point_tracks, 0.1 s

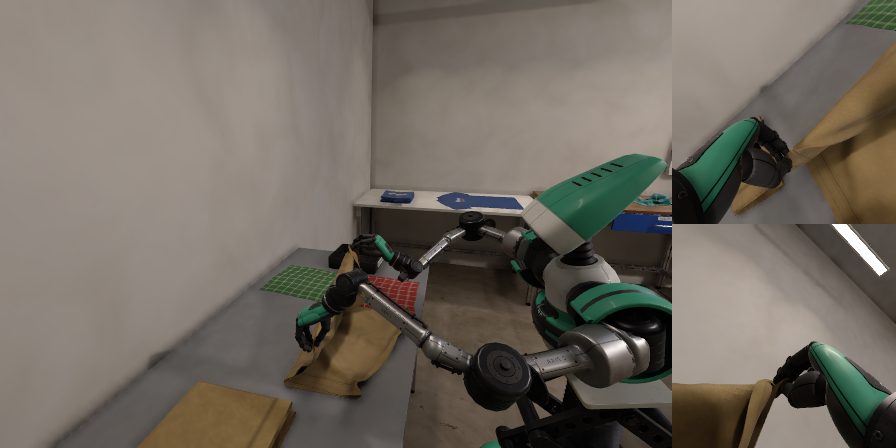R 70 87 1208, -94 10 33, -18 -95 -23, 0, tips 12 49 121, 23 51 124, 3 57 126, -12 50 122, -27 51 109. L -54 306 858, 1 96 28, 94 9 -34, 0, tips 15 -44 122, 19 -59 125, 3 -57 125, -13 -52 122, -28 -54 109. Base. Camera 681, -1 -96 -29
0: (386.9, 244.4, 1.169)
1: (354.8, 249.6, 1.210)
2: (353.8, 244.4, 1.205)
3: (0.012, 0.049, 0.121)
4: (0.023, 0.051, 0.124)
5: (0.003, 0.057, 0.126)
6: (-0.012, 0.050, 0.122)
7: (-0.027, 0.051, 0.109)
10: (313.0, 299.8, 0.824)
11: (317.9, 342.2, 0.854)
12: (310.8, 340.6, 0.861)
13: (0.015, -0.044, 0.122)
14: (0.019, -0.059, 0.125)
15: (0.003, -0.057, 0.125)
16: (-0.013, -0.052, 0.122)
17: (-0.028, -0.054, 0.109)
base: (0.000, 0.000, 0.000)

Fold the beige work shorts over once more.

0: (383.9, 244.3, 1.171)
1: (351.9, 249.5, 1.212)
2: (351.0, 244.4, 1.207)
3: (0.019, 0.072, 0.108)
4: (0.020, 0.038, 0.117)
5: (0.005, 0.046, 0.120)
10: (308.6, 299.2, 0.826)
11: (313.5, 341.5, 0.856)
12: (306.5, 339.9, 0.863)
13: (0.019, -0.068, 0.109)
14: (0.020, -0.041, 0.118)
15: (0.004, -0.047, 0.121)
base: (-0.010, 0.000, 0.000)
